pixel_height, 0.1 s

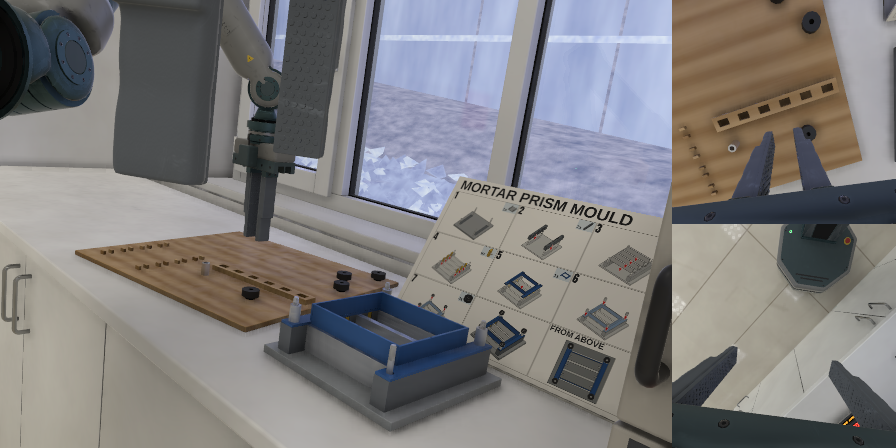R -31 13 232, 0 100 0, 21 0 98, 128. L -117 241 1077, 1 100 0, 67 -1 -74, 27. Base. Camera 361, 2 19 98, 99 -13 0

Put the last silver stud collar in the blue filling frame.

R253133347500500500500 L220230103501500501500
